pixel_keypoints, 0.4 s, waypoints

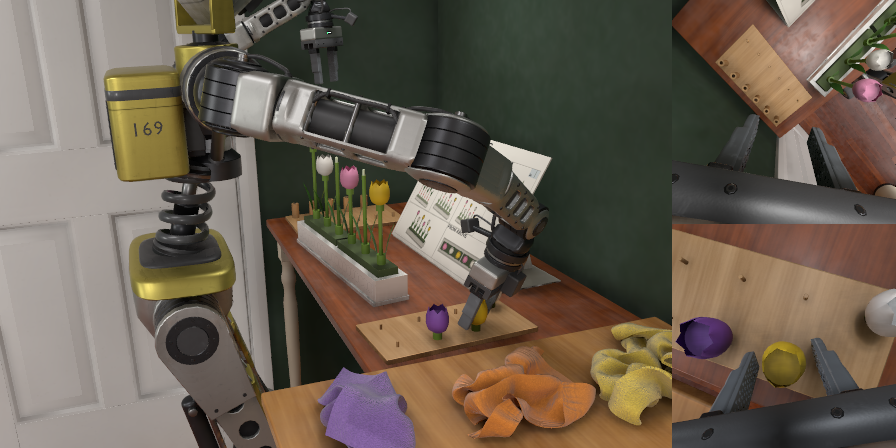R 242 157 1139, -25 82 52, 65 -26 72, 56. L -24 -366 1642, 11 96 25, -60 27 -76, 52. Base. Camera 546, -4 -95 -31

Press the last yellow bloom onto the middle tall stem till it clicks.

R664551500634636518640630482 L484207500481283500498279500 B500500500
